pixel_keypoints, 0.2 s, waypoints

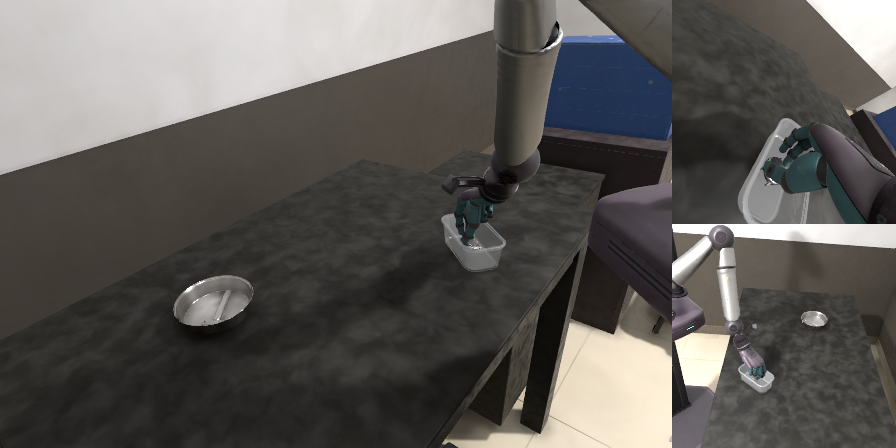R 286 25 910, 10 87 47, -16 -46 87, 18, tips 34 38 123, 21 78 125, 4 63 130, -9 40 66, -21 39 60. Camera 537, -9 -87 -48

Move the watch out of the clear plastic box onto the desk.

R638418476637502484631495470t498509497i500500500m502490496r500500500l501500499
